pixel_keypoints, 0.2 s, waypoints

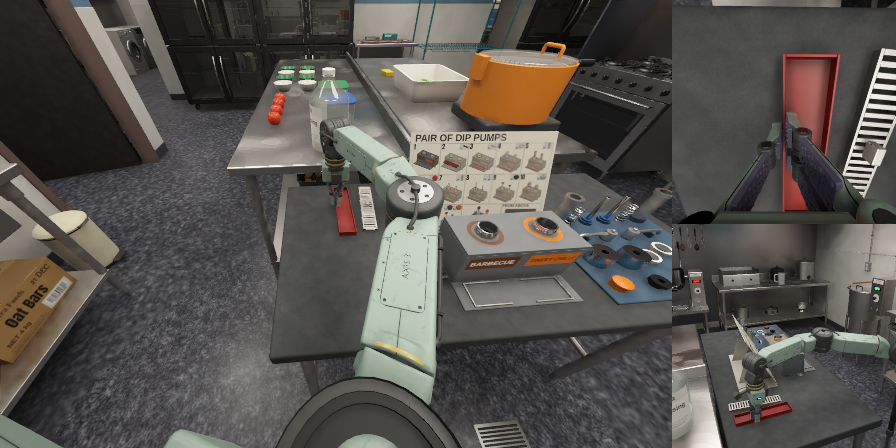R -2 -83 830, 0 72 69, 100 -6 6, 2. Base. Camera 1335, 0 -72 -69

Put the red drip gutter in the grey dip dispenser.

R497417488496462490500462489 B500500500
